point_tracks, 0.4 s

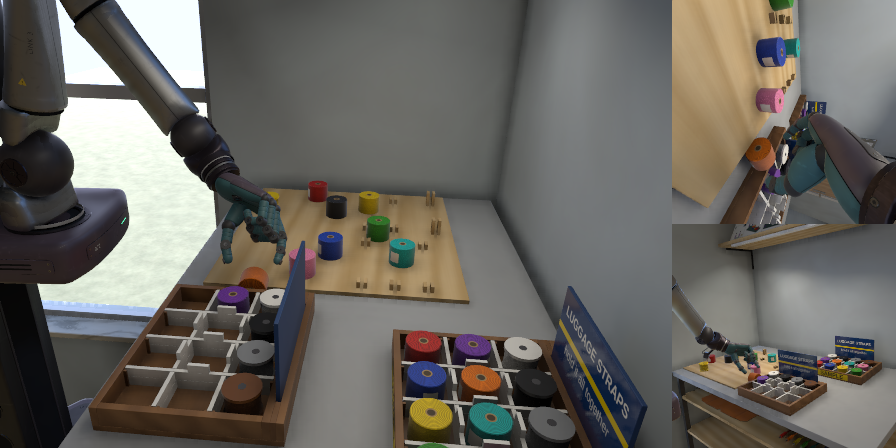R -132 51 825, -1 93 -36, 100 2 2, 43, tips 15 7 124, 15 86 126, 7 44 74, -10 40 66, -22 39 59. Base. Camera 455, 2 -91 -41
0: (257.0, 186.8, 0.868)
1: (232.5, 254.6, 0.825)
2: (272.0, 255.2, 0.826)
3: (0.015, 0.007, 0.124)
4: (0.015, 0.086, 0.126)
5: (0.007, 0.044, 0.074)
6: (-0.010, 0.040, 0.066)
7: (-0.022, 0.039, 0.059)
base: (0.000, 0.000, 0.000)

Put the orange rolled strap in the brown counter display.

0: (257.7, 200.2, 0.876)
1: (233.6, 268.1, 0.833)
2: (272.6, 268.7, 0.834)
4: (0.015, 0.087, 0.126)
